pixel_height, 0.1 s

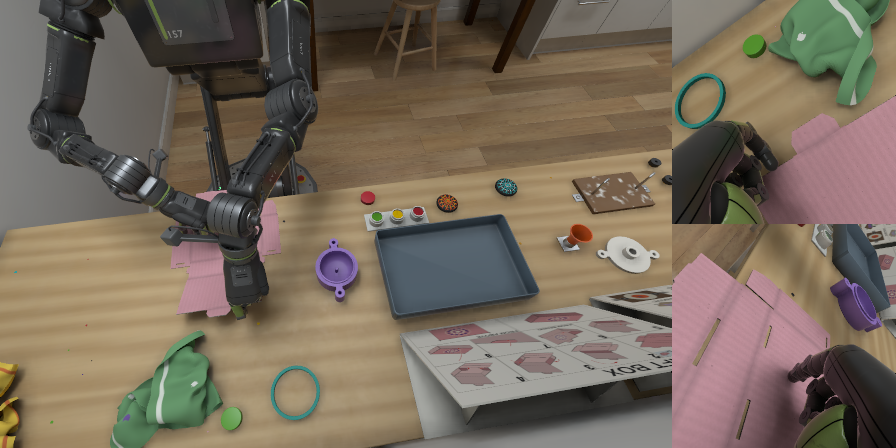R -315 737 415, 0 98 -19, 100 -1 -2, 72, tips 16 -14 122, 16 104 124, 6 44 74, -10 40 66, -21 39 60. L -198 683 253, -17 94 30, -15 -33 93, 37, tips 15 -12 112, 15 -85 113, 6 -44 74, -10 -40 66, -21 -39 59. Base. Camera 749, 0 86 51, 100 0 0

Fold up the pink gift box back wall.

R208233002501501501485t502506501i500488503m500499500r500500501l500500501 L240288067500500501494t500500500i502511499m500500500r500500500l500500500 B500500500
